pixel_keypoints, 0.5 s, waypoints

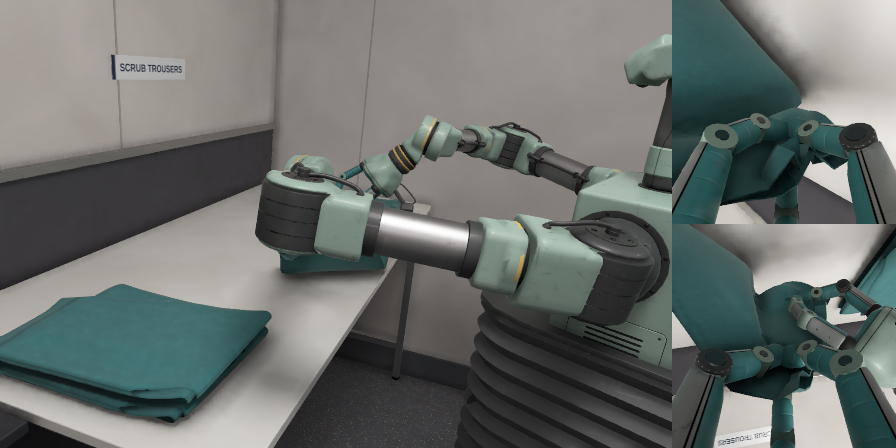R 11 -42 1069, -77 56 31, -54 -31 -78, 0, tips 0 -7 142, 4 1 140, -12 5 144. L -72 36 1082, -10 50 86, -7 86 -50, 2, tips 0 11 143, 6 0 141, -10 -2 142. Base. Camera 1299, 8 -95 -31

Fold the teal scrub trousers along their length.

R554434506514486514503473496t500521486i474486477m534482470 L463472506458527500467504510t500477484i472512476m532514473 B500500500
